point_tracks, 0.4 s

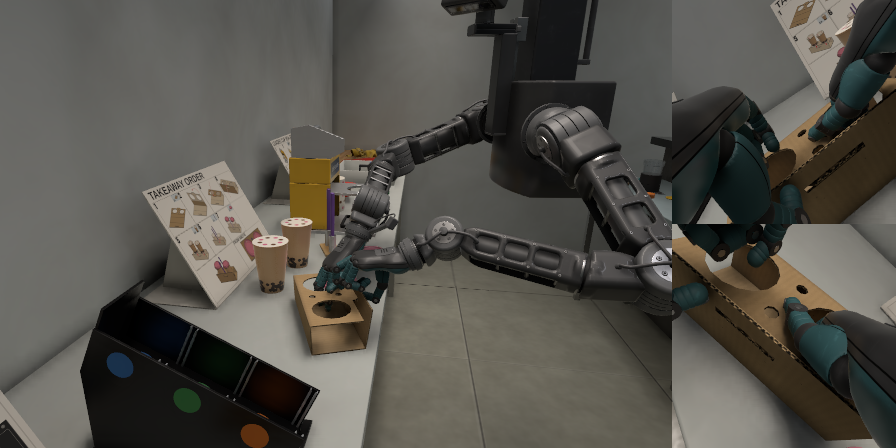R 27 168 1022, 16 97 20, -87 23 -44, 0, tips 54 105 71, 21 103 125, 0 88 123, -12 105 121. L 31 147 914, -44 86 26, 90 43 12, 23, tips 19 -20 106, 16 -74 108, 6 -43 74, -10 -40 66. Camera 1246, 0 -95 -30
0: (338.6, 246.4, 0.998)
1: (350.6, 295.4, 1.027)
2: (343.1, 298.1, 1.018)
3: (0.054, 0.105, 0.071)
4: (0.021, 0.103, 0.125)
5: (0.000, 0.088, 0.123)
6: (-0.012, 0.105, 0.121)
10: (377.6, 245.3, 0.882)
11: (359.4, 299.4, 0.916)
12: (340.5, 290.8, 0.911)
13: (0.019, -0.020, 0.106)
14: (0.016, -0.074, 0.108)
15: (0.006, -0.043, 0.074)
16: (-0.010, -0.040, 0.066)

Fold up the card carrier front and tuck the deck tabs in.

0: (339.7, 250.5, 1.000)
1: (352.9, 298.2, 1.033)
2: (345.5, 301.2, 1.025)
3: (0.055, 0.105, 0.073)
5: (0.000, 0.089, 0.122)
6: (-0.012, 0.092, 0.123)
10: (376.4, 245.6, 0.881)
11: (358.3, 299.5, 0.916)
12: (339.9, 291.3, 0.911)
13: (0.017, -0.021, 0.105)
